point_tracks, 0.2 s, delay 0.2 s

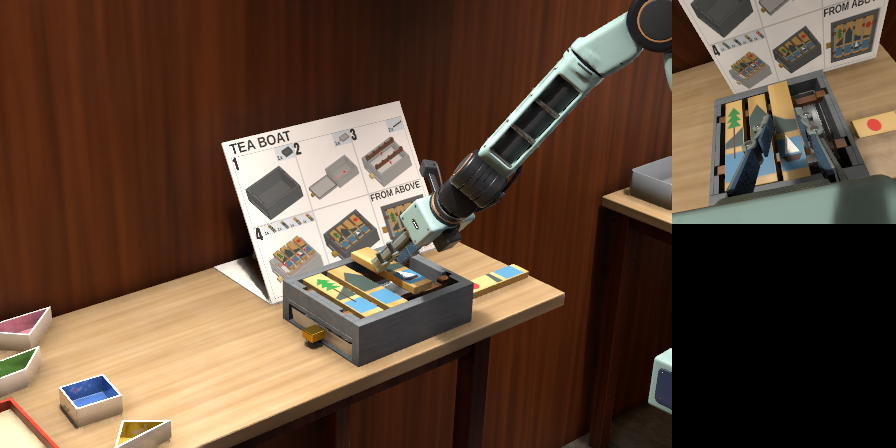R 98 57 1917, -43 45 79, 79 -24 57, 39. Base. Camera 943, 1 -91 -40
0: (426.7, 224.8, 1.823)
1: (379.3, 260.7, 1.900)
2: (405.3, 251.7, 1.934)
base: (0.000, 0.000, 0.000)

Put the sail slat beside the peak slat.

0: (425.9, 227.5, 1.824)
1: (380.5, 262.5, 1.904)
2: (402.5, 254.9, 1.932)
